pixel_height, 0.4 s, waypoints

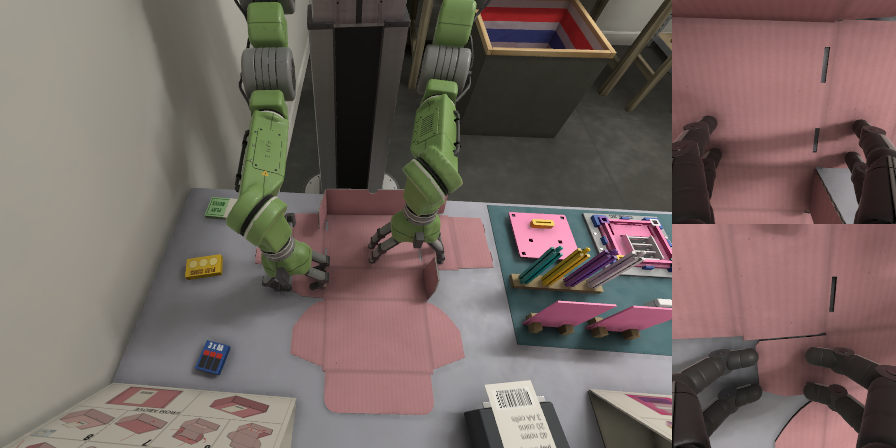R -80 658 284, 19 98 -1, 98 -19 -2, 40, tips 19 -29 131, 18 26 131, -18 26 131, -18 -29 131. L 147 647 347, 0 100 -1, 100 0 -2, 126, tips 18 75 146, 18 -74 146, -18 -74 147, -18 73 146. Base. Camera 661, -1 84 55, 100 1 0

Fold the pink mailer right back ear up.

R304279008501500500486t500504500i500497499m500497499r500506498 L404253001501500501492t500490503i500505502m500503501r500495502 B500500500
